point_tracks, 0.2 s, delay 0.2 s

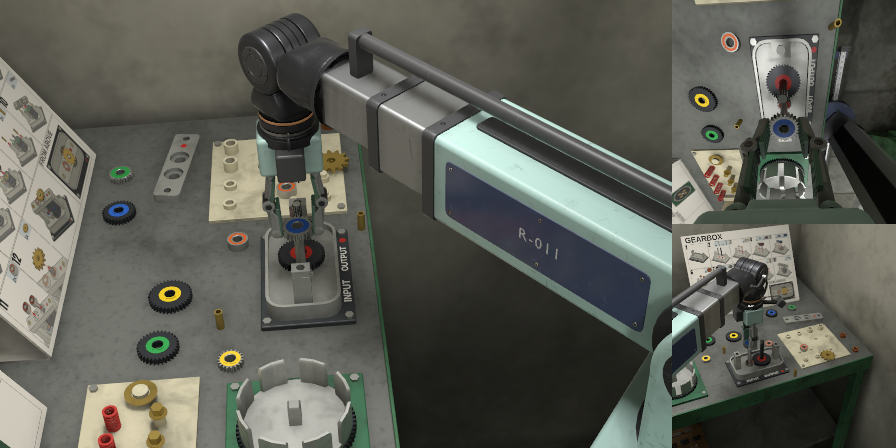R -46 -3 1317, 5 78 62, 100 -8 1, 36. Base. Camera 934, -5 -78 -62
0: (288.1, 136.5, 1.243)
1: (272.8, 221.8, 1.317)
2: (319.3, 218.3, 1.317)
base: (0.000, 0.000, 0.000)

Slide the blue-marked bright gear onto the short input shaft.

0: (290.9, 165.3, 1.268)
1: (290.2, 246.4, 1.342)
2: (306.8, 245.1, 1.342)
